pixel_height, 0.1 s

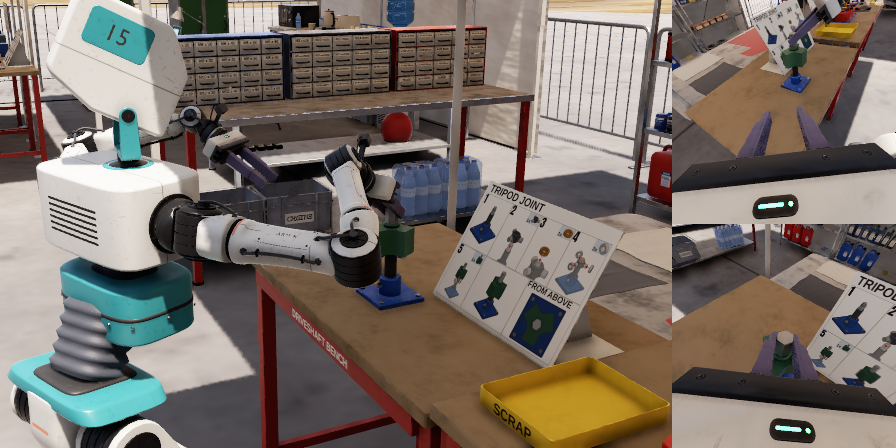R 131 530 1727, 45 59 67, 83 0 -56, 26. L -176 515 1946, 76 53 -38, -45 1 -89, 48. Base. Camera 743, 0 31 95, 100 0 0

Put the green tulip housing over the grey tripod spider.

R391210211500500500475 L266178229500500500500 B500500500
